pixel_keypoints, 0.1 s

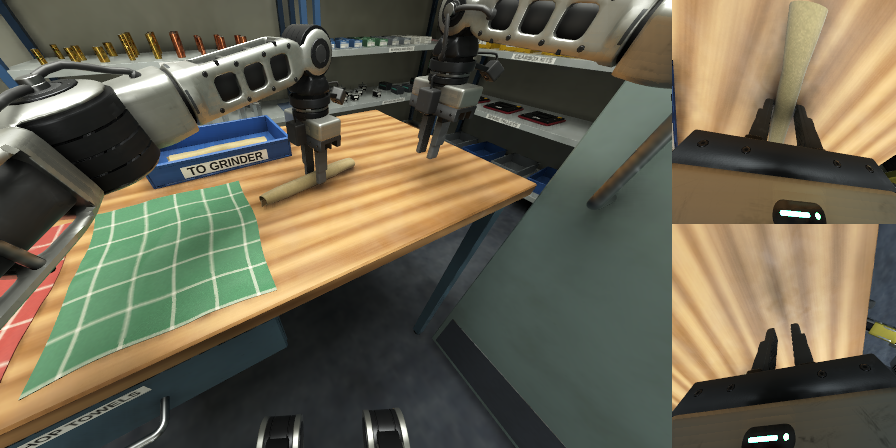R 190 -155 464, 0 73 68, 45 61 -65, 21. L -44 -109 481, 0 73 69, 66 52 -55, 30. Base. Head -3 43. Camera 1119, 0 -73 -68

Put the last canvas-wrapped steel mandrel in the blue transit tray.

L474335500483427510474418490 B500500500 E501500
